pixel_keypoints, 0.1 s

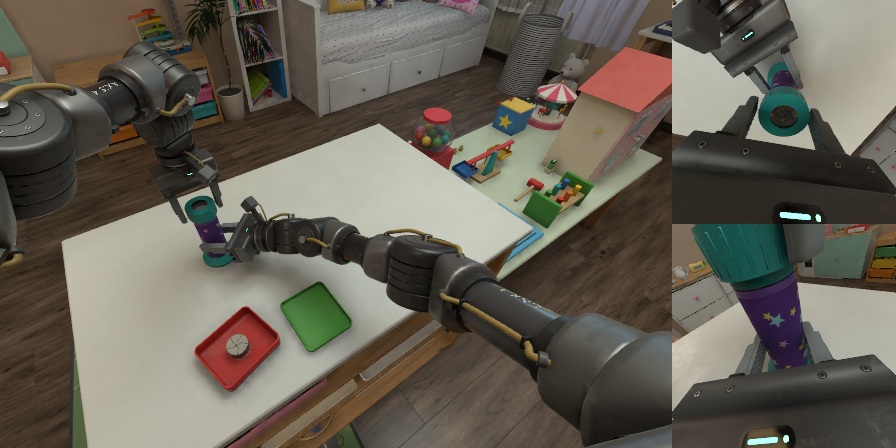R -292 33 769, -95 4 30, 18 -71 68, 49. L -289 -33 699, 0 69 73, -79 45 -42, 69. Camera 1426, 0 -69 -73

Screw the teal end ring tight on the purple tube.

R421518499370533505381507494 L346406499349485507379466493
